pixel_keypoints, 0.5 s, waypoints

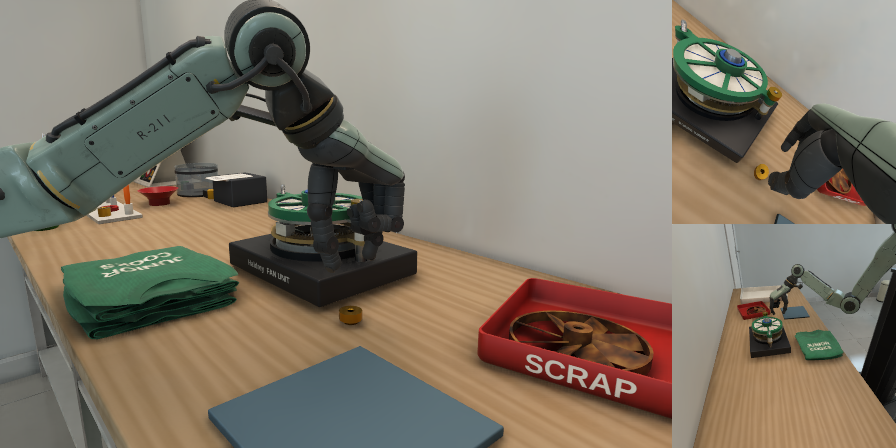R 20 33 590, 1 97 24, 76 -17 62, 24, tips 19 26 149, 20 86 150, 8 52 89, -13 48 80. Base. Camera 269, -2 -97 -24

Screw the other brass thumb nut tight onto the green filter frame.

R515485533503630534527617528t500500499i500500500m500500500r500500500 B500500500
